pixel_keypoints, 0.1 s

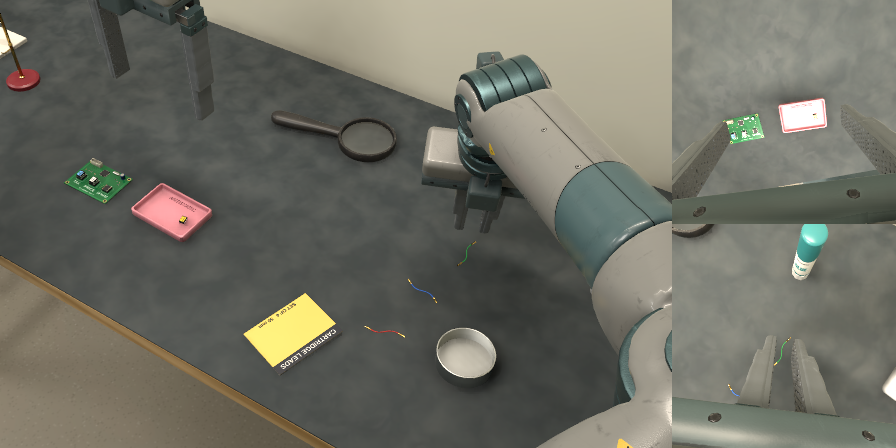R 164 -6 918, 6 39 92, 98 15 -13, 18. L -211 -166 917, 0 67 74, 82 43 -38, 128. Camera 734, 0 -67 -74

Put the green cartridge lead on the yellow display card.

R645432511618494510650500510 L306159500
